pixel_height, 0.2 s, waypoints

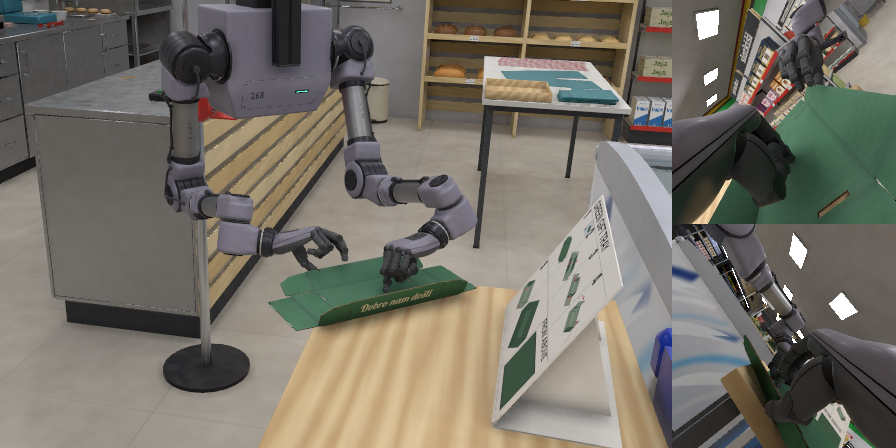R 14 656 1481, 74 63 -23, 67 -71 23, 43, tips 16 17 125, 23 75 126, 5 75 125, -11 40 66, -27 38 60. L 134 680 1426, -29 87 -39, 81 44 39, 0, tips 21 -44 80, 21 -49 125, 5 -43 74, -11 -40 66, -27 -38 60. Base. Camera 693, 1 35 94, 100 -3 0

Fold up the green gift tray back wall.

R336259054505497502488t498501499i500500500m500500500r500500499l500500500 L388289006501500500500t499500500i500498500m500500500r500500500l500500500 B500500500
